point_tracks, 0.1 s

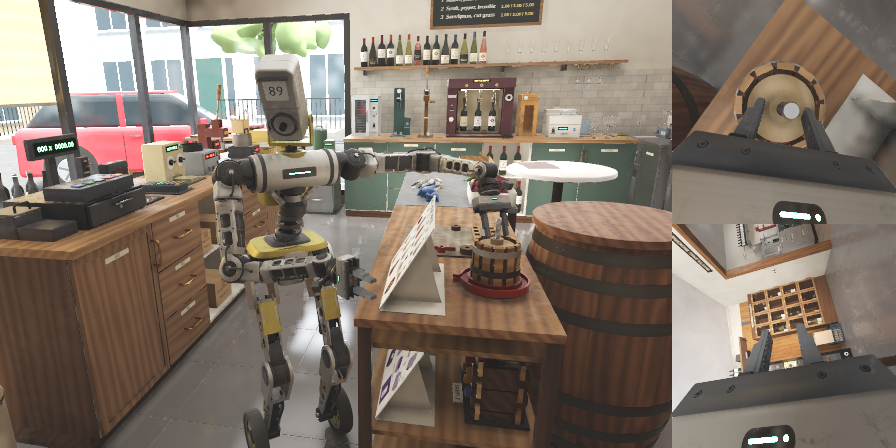R 90 166 1212, 59 21 -78, 3 96 28, 35. L 516 28 1502, 11 97 -20, -98 7 -19, 52. Base. Camera 645, -2 -96 -28
0: (341.8, 273.3, 1.305)
1: (369.8, 277.2, 1.204)
2: (370.0, 296.7, 1.219)
10: (489.2, 195.8, 1.526)
11: (485.5, 232.6, 1.495)
12: (506.0, 231.0, 1.509)
base: (0.000, 0.000, 0.000)

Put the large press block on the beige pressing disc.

0: (341.8, 273.3, 1.305)
1: (369.8, 277.2, 1.204)
2: (370.0, 296.6, 1.219)
10: (489.3, 187.2, 1.532)
11: (484.2, 223.6, 1.504)
12: (505.2, 222.4, 1.514)
